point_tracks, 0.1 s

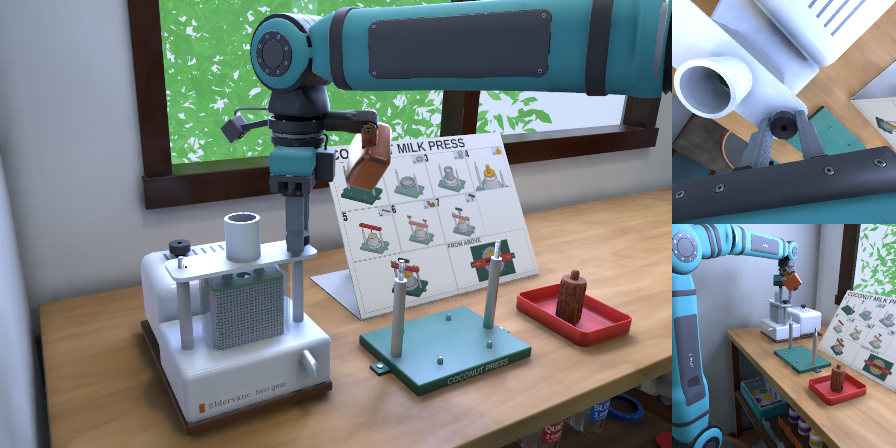R -48 17 698, -2 95 32, 9 -32 94, 30. Camera 1265, 2 -95 -32
0: (296.6, 142.3, 0.659)
1: (293.8, 242.9, 0.675)
2: (300.0, 229.5, 0.721)

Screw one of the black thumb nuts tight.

0: (296.7, 142.6, 0.659)
1: (295.6, 238.9, 0.689)
2: (298.5, 233.5, 0.707)
